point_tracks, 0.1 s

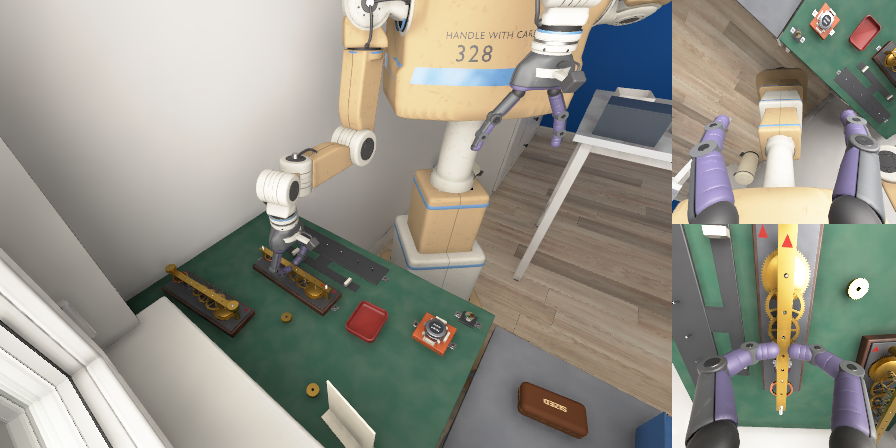R -105 108 758, 2 76 65, -62 52 -58, 8, tips 0 -13 130, 0 12 131. L 333 -151 570, 2 77 64, -100 5 -2, 126, tips 0 75 146, 0 -74 147. Base. Camera 1448, -2 -77 -64
0: (285.5, 230.8, 0.680)
1: (295.8, 263.9, 0.766)
2: (287.7, 270.9, 0.749)
3: (0.000, -0.013, 0.130)
4: (0.000, 0.012, 0.131)
10: (543.1, 69.6, 0.493)
11: (477.3, 142.4, 0.569)
12: (555.8, 138.7, 0.572)
13: (0.000, 0.075, 0.146)
14: (0.000, -0.074, 0.147)
base: (0.000, 0.000, 0.000)

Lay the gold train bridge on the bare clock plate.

0: (285.6, 231.0, 0.680)
1: (296.3, 263.8, 0.767)
2: (287.4, 271.5, 0.749)
3: (0.000, -0.015, 0.130)
4: (0.000, 0.013, 0.131)
10: (543.1, 69.6, 0.493)
11: (477.3, 142.4, 0.569)
12: (555.8, 138.6, 0.572)
